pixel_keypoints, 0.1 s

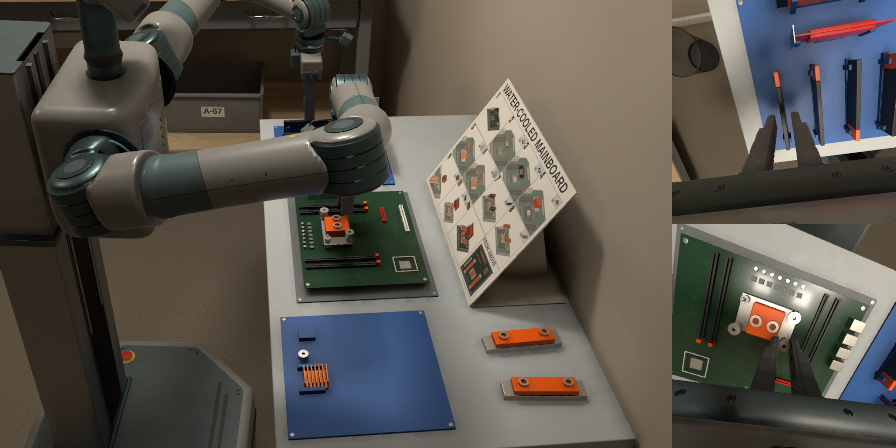R 19 -38 1581, -3 79 61, -29 -59 75, 16. L -66 -277 1881, -4 79 61, 10 61 -78, 23. Base. Camera 1863, 4 -79 -61

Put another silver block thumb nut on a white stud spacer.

R511398500507478502511466499 L473264500 B500500500
